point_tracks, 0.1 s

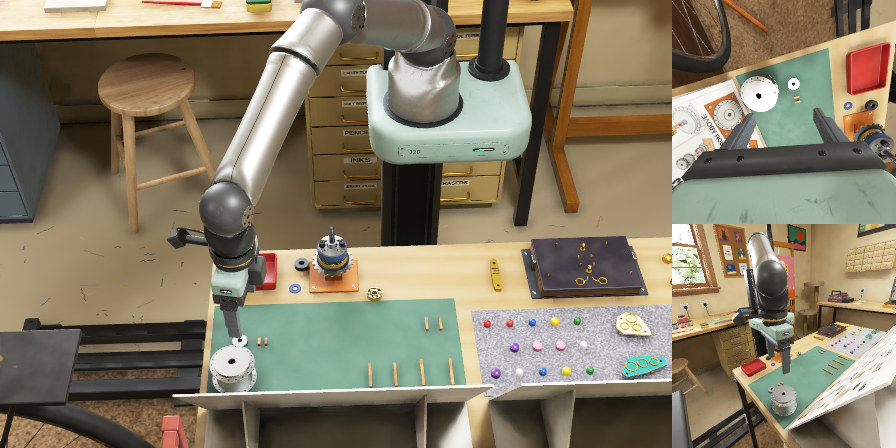R -151 134 1469, 3 70 72, 16 -71 69, 84. Base. Camera 1266, -3 -70 -71
0: (233.0, 256.6, 1.383)
1: (233.2, 332.3, 1.433)
2: (248.1, 282.4, 1.504)
base: (0.000, 0.000, 0.000)

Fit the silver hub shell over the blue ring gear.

0: (221.6, 282.0, 1.374)
1: (220.5, 357.3, 1.424)
2: (239.7, 306.6, 1.495)
